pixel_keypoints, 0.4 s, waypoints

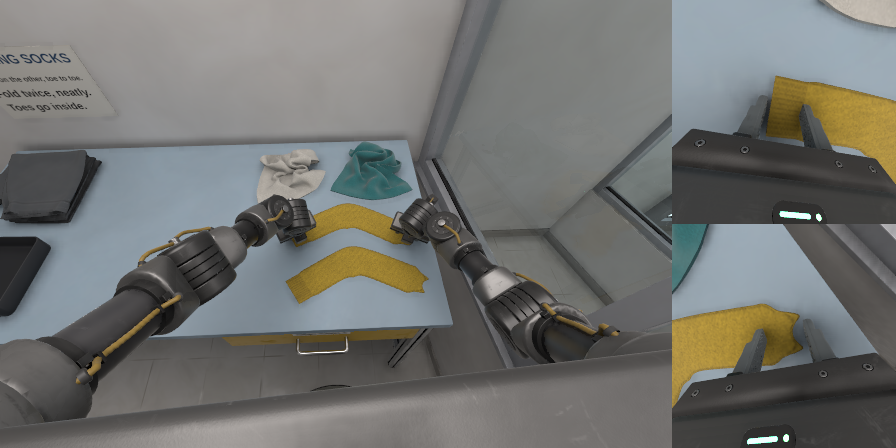R 221 30 949, 10 21 97, 91 37 -17, 50. L -126 29 951, -12 22 97, 88 -42 21, 44. Base. Head -6 56. Camera 1624, 0 -56 -83

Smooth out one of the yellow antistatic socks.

R575501504560508503579519505 L458500504467507503451518505 B500500500
